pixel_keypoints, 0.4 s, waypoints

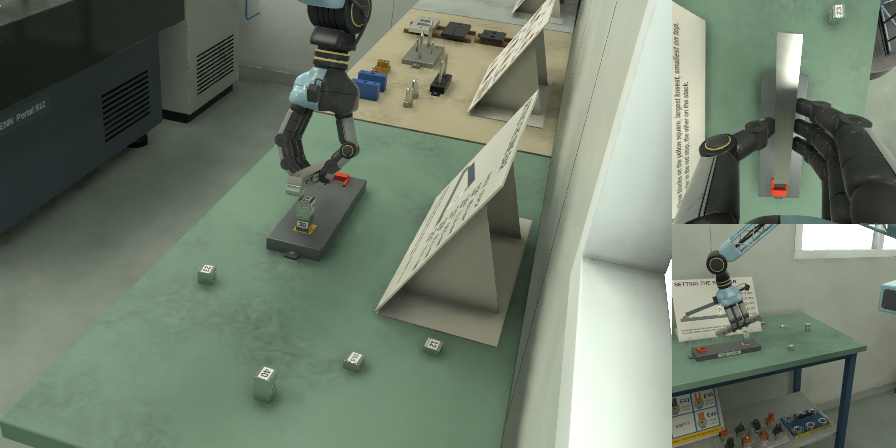R -38 -96 1310, -16 96 24, -95 -22 23, 18, tips 0 -21 175, 30 20 178, 0 20 178, -30 20 177. Base. Camera 709, 8 -86 -51

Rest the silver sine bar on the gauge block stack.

R496314538492414538480411535t500527486i500483494m500483494r500485494 B500500500
